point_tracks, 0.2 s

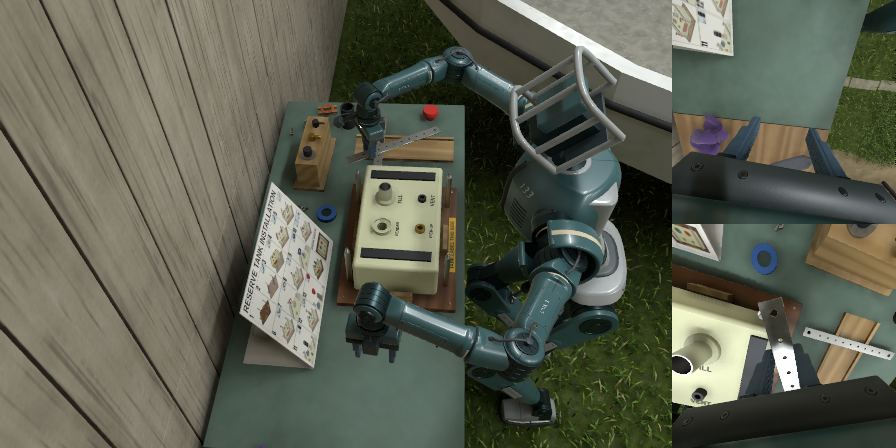R 99 -216 1951, 7 62 78, -38 -71 60, 27. L 85 283 1439, 8 63 77, 97 13 -20, 64. Base. Camera 1593, -8 -62 -78
0: (367.2, 119.5, 1.858)
1: (371.8, 155.0, 1.937)
2: (365.2, 144.7, 1.965)
10: (372.4, 324.8, 1.346)
11: (393.2, 356.0, 1.431)
12: (355.4, 349.7, 1.447)
base: (0.000, 0.000, 0.000)

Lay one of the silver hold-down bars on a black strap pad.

0: (368.5, 125.0, 1.845)
1: (371.1, 157.6, 1.932)
2: (369.2, 152.7, 1.945)
10: (372.5, 324.9, 1.346)
11: (393.2, 356.2, 1.431)
12: (355.5, 349.8, 1.447)
